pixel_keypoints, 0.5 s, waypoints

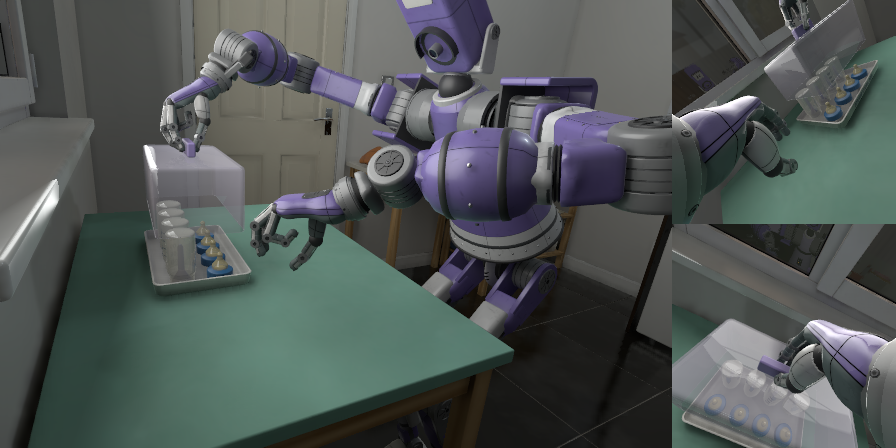R -292 -157 787, 0 99 12, -89 6 -45, 10, tips 15 34 124, 23 59 126, 6 60 125, -10 42 56. L -89 48 631, -43 84 33, 89 45 0, 40, tips 15 -20 124, 24 -75 125, 7 -74 125, -10 -40 66. Base. Camera 1142, 7 -95 -30

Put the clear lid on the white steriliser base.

R351324517359415513349415519t504529487i498484494m500486493r500500500 L474445500461557500426530500t500500500i500500500m500500500r500500500
